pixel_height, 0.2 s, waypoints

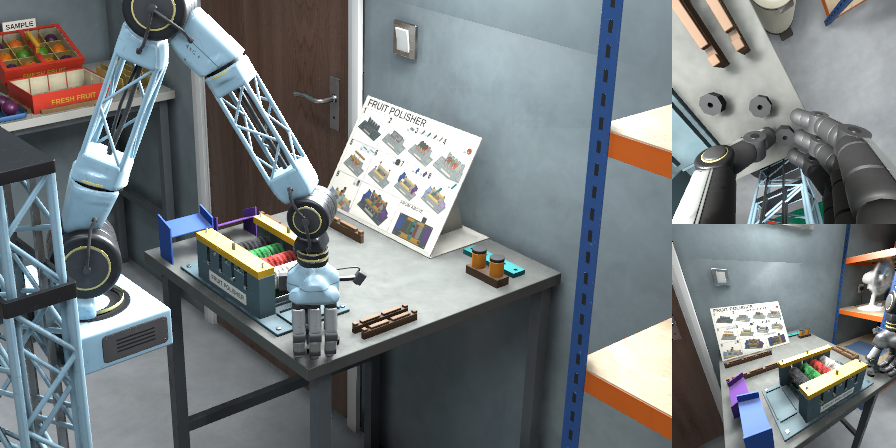R -46 1081 1898, 0 100 0, 9 0 -100, 21, tips 0 -22 175, 30 17 177, 0 23 178, -30 16 177. Base. Camera 1104, 0 40 92, 100 0 0

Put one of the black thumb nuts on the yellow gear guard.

R312339030500496500485t500506498i500499500m500492498r500499500 B500500500
